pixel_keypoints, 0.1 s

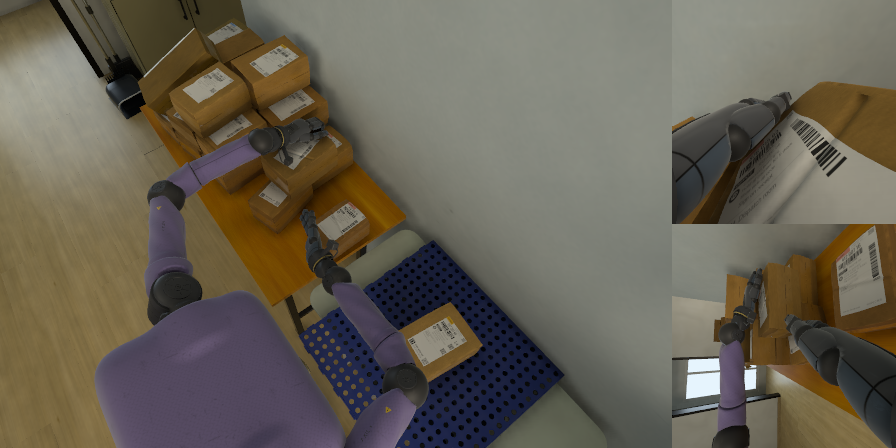R -122 1 1135, -87 -48 1, 23 -38 90, 26, tips 52 88 63, 26 129 85, 7 130 85. L -75 -260 1357, 35 19 92, -63 77 8, 0, tips 59 -81 68, 26 -79 102, 7 -79 102. Camera 1198, -4 -51 -86

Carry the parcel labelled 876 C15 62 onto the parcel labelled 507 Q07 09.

R492533500450503503455495497t500500500i500500500m500500500 L448368483464394485468386485t500500500i500501500m500501500
